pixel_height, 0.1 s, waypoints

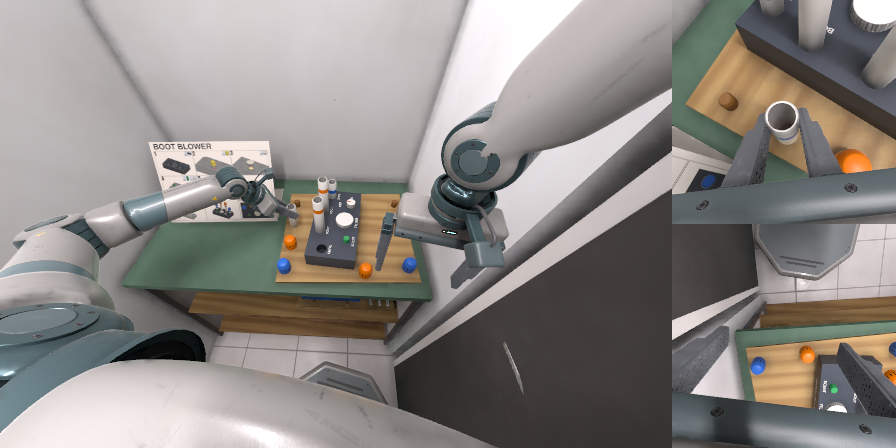R 151 379 193, 0 100 0, -97 0 26, 128. L -163 620 556, 47 82 33, 57 0 -82, 32. Camera 707, 0 78 63, 100 0 0

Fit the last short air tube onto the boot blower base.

R416270327500500500500 L289204123501501500493
